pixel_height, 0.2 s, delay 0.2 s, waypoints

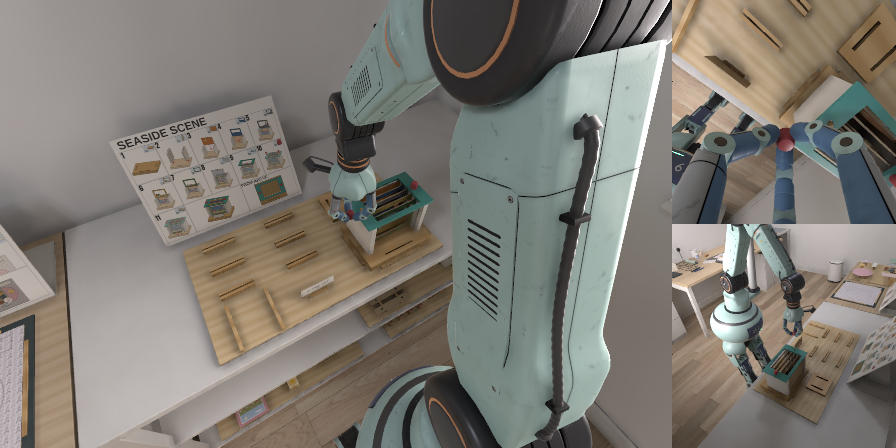R 31 546 449, 0 100 0, 76 0 64, 12, tips 0 -13 146, 13 7 146, -11 7 146. Base. Head -30 52. Camera 756, 0 79 61, 100 0 0

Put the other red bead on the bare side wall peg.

R357201215500461500488t500507497i488493493m509496495 B500500500 E504500
